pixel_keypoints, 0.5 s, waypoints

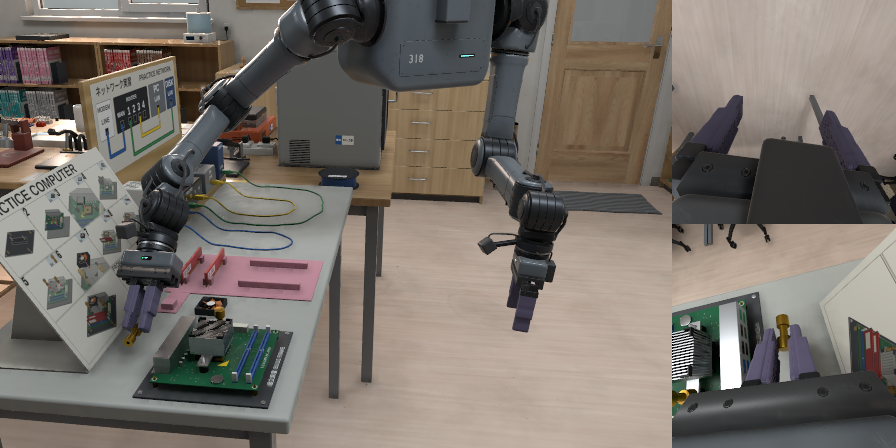R -331 166 985, -10 90 -42, -99 -4 14, 16. L 354 173 1148, -11 95 30, -17 28 -94, 94. Base. Camera 1360, 1 -93 -37

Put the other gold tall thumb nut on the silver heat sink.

R322557330322680381313675388 L692546499 B500500500
